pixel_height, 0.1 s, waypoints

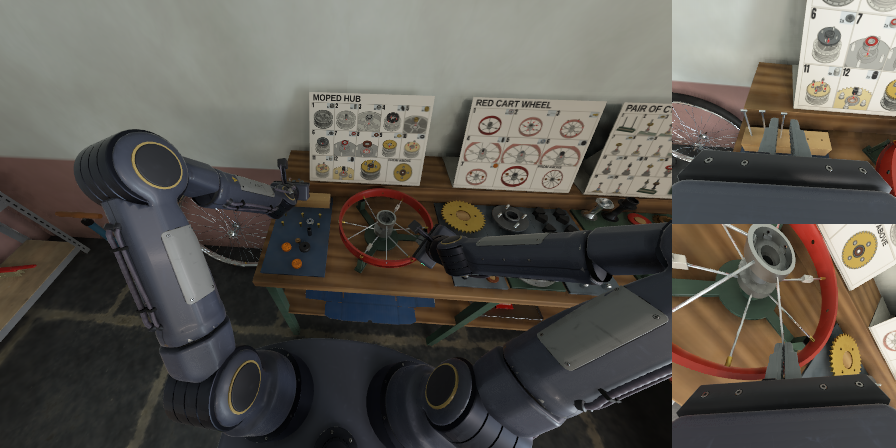R 263 601 403, 2 74 67, 57 -56 60, 2. L -131 551 604, 7 50 86, 100 0 -8, 16. Base. Head 5 52. Camera 679, 0 79 61, 100 0 0

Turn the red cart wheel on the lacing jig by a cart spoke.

R420240078506502497498 L297183128 B500499500 E498500
